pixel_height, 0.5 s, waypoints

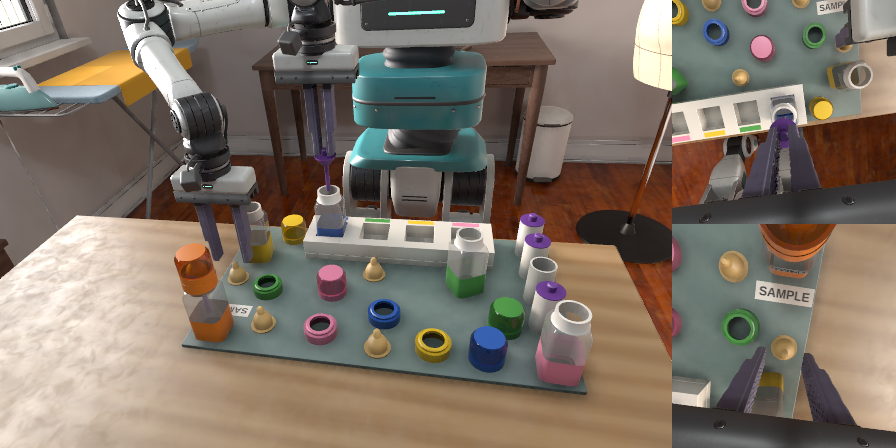R -224 489 656, 0 100 0, -98 0 20, 47. L -45 333 742, 0 100 0, -98 0 21, 12. Base. Camera 558, -4 56 83, 100 7 0

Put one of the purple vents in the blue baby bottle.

R236270027500500500500 L327180157500500500489 B500500500
